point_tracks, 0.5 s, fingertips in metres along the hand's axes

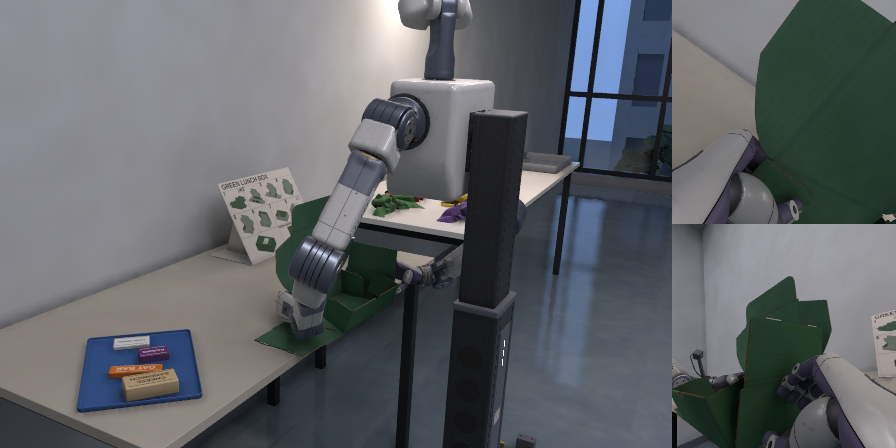R 150 182 1963, -59 51 -62, -69 -72 6, 40, tips 15 20 124, 21 74 125, 4 74 125, -12 74 122, -27 77 109. L -97 202 1835, 36 -6 93, 92 19 -34, 5, tips 16 -28 123, 21 -49 125, 5 -48 126, -12 -49 120, -28 -89 109. Base. Camera 1509, 3 -96 -26
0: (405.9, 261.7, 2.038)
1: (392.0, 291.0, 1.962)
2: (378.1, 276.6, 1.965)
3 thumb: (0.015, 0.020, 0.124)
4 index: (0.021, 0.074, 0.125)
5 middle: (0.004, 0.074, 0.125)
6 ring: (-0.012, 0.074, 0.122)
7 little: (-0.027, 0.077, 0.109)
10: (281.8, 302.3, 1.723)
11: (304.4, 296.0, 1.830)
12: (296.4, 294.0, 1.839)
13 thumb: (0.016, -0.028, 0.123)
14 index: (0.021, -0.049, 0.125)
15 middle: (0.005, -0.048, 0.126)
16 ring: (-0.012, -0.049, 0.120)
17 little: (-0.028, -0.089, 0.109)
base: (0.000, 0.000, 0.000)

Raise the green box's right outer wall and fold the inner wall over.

0: (397.1, 248.3, 2.021)
1: (382.4, 279.7, 1.954)
2: (370.8, 263.9, 1.943)
4 index: (0.022, 0.076, 0.125)
6 ring: (-0.012, 0.075, 0.122)
7 little: (-0.028, 0.076, 0.109)
10: (282.6, 304.5, 1.723)
11: (304.3, 298.4, 1.832)
12: (297.9, 296.8, 1.839)
13 thumb: (0.012, -0.059, 0.110)
14 index: (0.018, -0.025, 0.112)
15 middle: (0.005, -0.035, 0.118)
16 ring: (-0.011, -0.047, 0.119)
